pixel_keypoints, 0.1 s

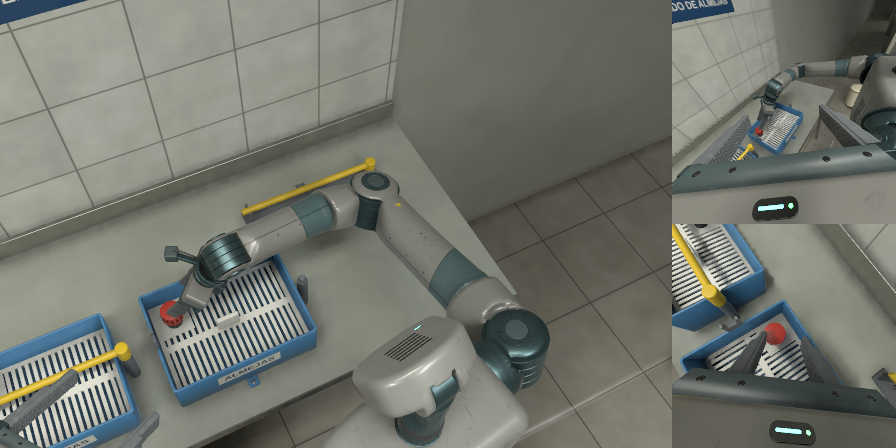R -329 154 1476, -50 37 79, 25 -81 53, 63. L -313 245 963, 40 -42 81, 90 36 -26, 128. Base. Camera 1454, 2 -55 -84

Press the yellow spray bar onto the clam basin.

R392544514365599512377549512 L211850500319797501232728500 B500500500
